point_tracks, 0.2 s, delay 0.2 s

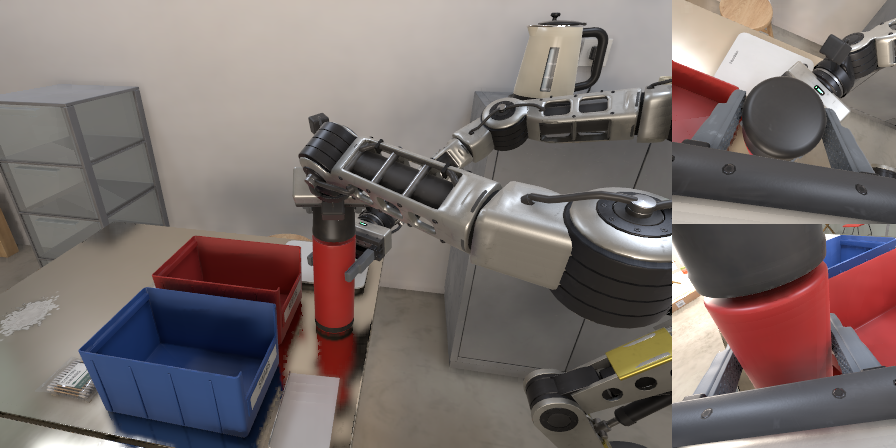R -8 75 702, -59 52 -62, -80 -28 53, 74. L -3 -30 658, 1 24 97, 100 0 -1, 71. Camera 523, 0 -89 -46
0: (366.5, 229.4, 0.777)
1: (352.1, 273.7, 0.677)
2: (310.5, 256.2, 0.727)
10: (331.9, 180.7, 0.542)
11: (360.1, 205.0, 0.658)
12: (305.8, 205.0, 0.659)

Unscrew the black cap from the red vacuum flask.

0: (365.3, 229.9, 0.776)
1: (350.0, 273.3, 0.678)
2: (312.1, 258.2, 0.721)
10: (328.7, 188.4, 0.550)
11: (358.2, 212.6, 0.663)
12: (310.7, 210.8, 0.669)
